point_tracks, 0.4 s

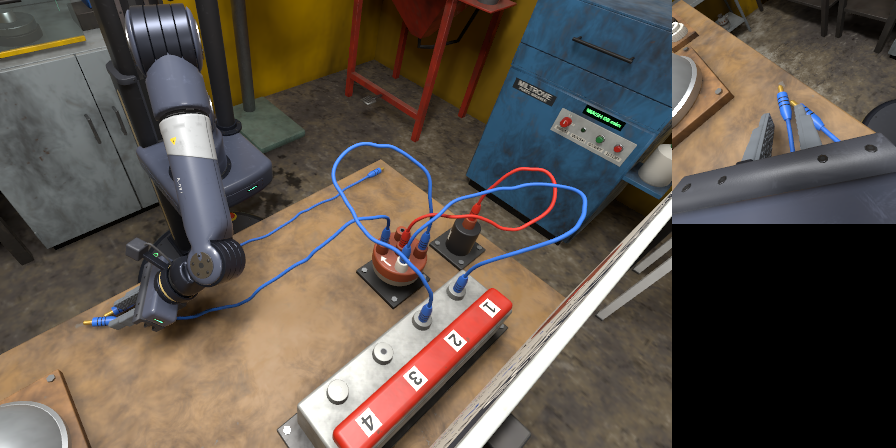R -374 155 671, -84 44 31, -14 -75 65, 28. Base. Camera 661, 7 -66 -74
0: (168.9, 285.8, 0.633)
1: (116.7, 325.1, 0.655)
2: (122.8, 300.2, 0.686)
base: (0.000, 0.000, 0.000)

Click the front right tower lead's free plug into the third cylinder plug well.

0: (152.4, 291.3, 0.638)
1: (100.9, 330.7, 0.658)
2: (107.4, 305.7, 0.690)
